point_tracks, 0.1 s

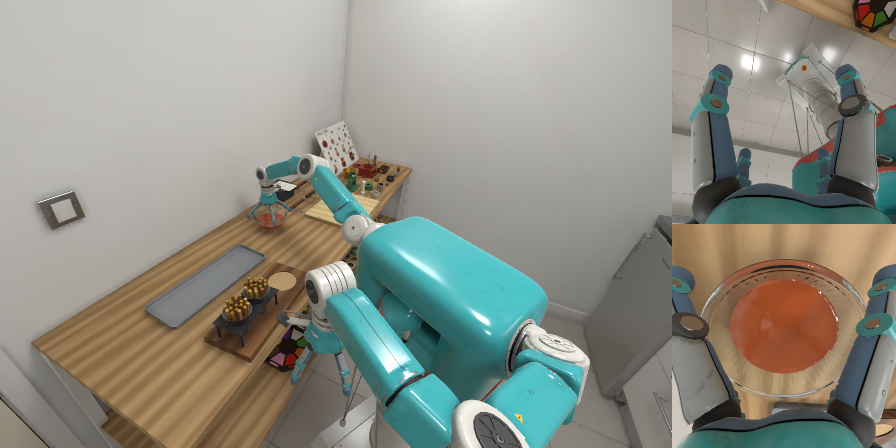R -307 -38 1396, -5 85 53, 39 50 -77, 126, tips 0 -95 107, 96 0 108, 0 96 108, -96 0 108. L -22 284 623, -6 85 53, -58 -46 67, 126, tips 0 73 123, 73 0 123, 0 -73 123, -73 0 123. Base. Camera 1638, 6 -85 -53
0: (267.0, 191.6, 1.332)
1: (265.6, 207.6, 1.452)
2: (272.6, 222.7, 1.339)
3: (0.000, -0.095, 0.107)
4: (0.096, 0.000, 0.108)
5: (0.000, 0.096, 0.108)
6: (-0.096, 0.000, 0.108)
10: (327.0, 320.9, 0.559)
11: (306.5, 334.8, 0.672)
12: (345.9, 389.1, 0.574)
13: (0.000, 0.073, 0.123)
14: (0.073, 0.000, 0.123)
15: (0.000, -0.073, 0.123)
16: (-0.073, 0.000, 0.123)
base: (0.000, 0.000, 0.000)

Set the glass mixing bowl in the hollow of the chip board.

0: (267.3, 192.2, 1.334)
1: (265.8, 208.1, 1.454)
2: (272.8, 223.3, 1.341)
3: (0.000, -0.083, 0.117)
4: (0.086, 0.000, 0.114)
5: (0.000, 0.085, 0.115)
6: (-0.086, 0.000, 0.114)
10: (326.9, 321.0, 0.559)
11: (306.4, 334.9, 0.672)
12: (345.8, 389.2, 0.574)
